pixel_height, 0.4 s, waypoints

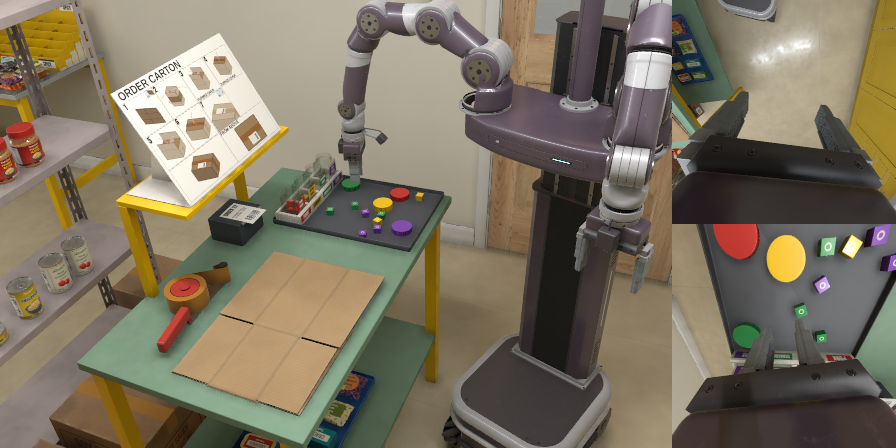R -14 976 1715, 0 100 0, -21 0 -98, 32. L 440 776 939, 0 100 0, 72 0 -70, 94. Base. Camera 1080, -4 56 83, 100 8 0

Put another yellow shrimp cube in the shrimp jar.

R408182065499522500500 L608272304500500500500 B500500500
